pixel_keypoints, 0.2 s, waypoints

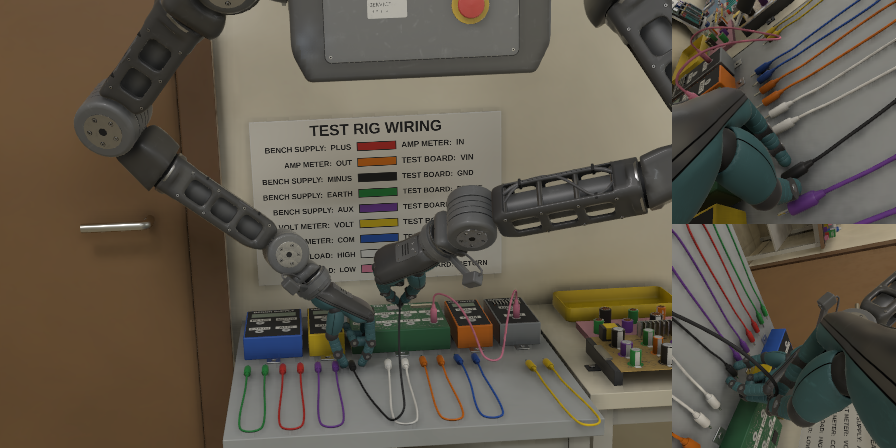R 100 117 1501, 6 56 83, -100 3 5, 0, tips 15 37 124, 16 53 125, 6 45 64, -10 42 57. L 30 232 1608, 4 97 23, -99 6 -8, 6, tips 15 -31 124, 15 -61 125, 7 -44 74, -10 -40 66. Base. Camera 610, -4 -97 -23

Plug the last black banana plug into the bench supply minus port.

R561548500t501507498i501493498m500499500r500500500 L513602500507703499525701500t501499500i500500500m500500500r500500499 B500500500
